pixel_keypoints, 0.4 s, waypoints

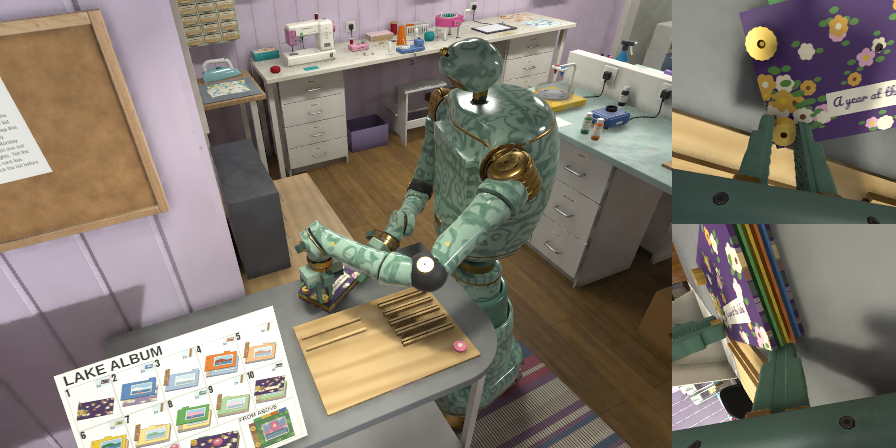R 80 167 1322, -59 80 -11, 45 44 78, 0. L -32 205 1237, 7 80 59, 87 -34 35, 19. Base. Camera 936, -7 -81 -59

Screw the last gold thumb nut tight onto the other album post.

R548533500 L484559500495601502481612499 B500500500
